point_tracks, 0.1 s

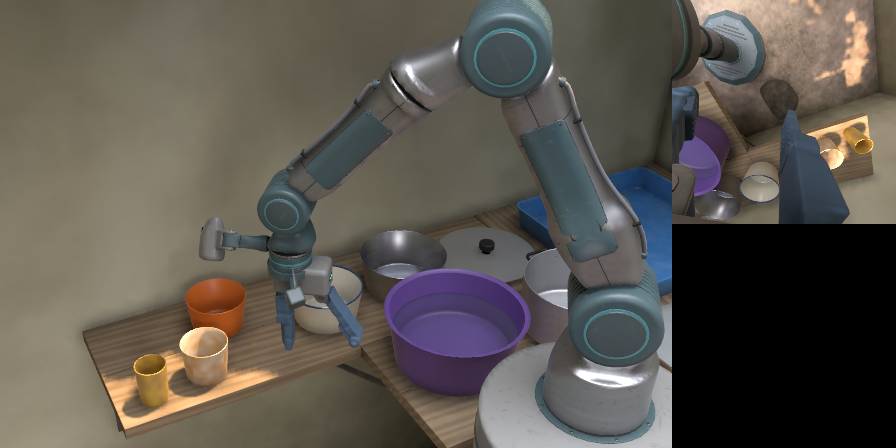R -66 179 1336, 0 85 52, -99 -8 14, 90. Base. Camera 1906, 0 -85 -52
0: (290.3, 274.7, 1.273)
1: (327.2, 341.2, 1.328)
2: (258.4, 333.9, 1.343)
base: (0.000, 0.000, 0.000)

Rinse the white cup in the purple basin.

0: (289.5, 275.0, 1.274)
1: (326.4, 341.5, 1.329)
2: (257.6, 334.2, 1.344)
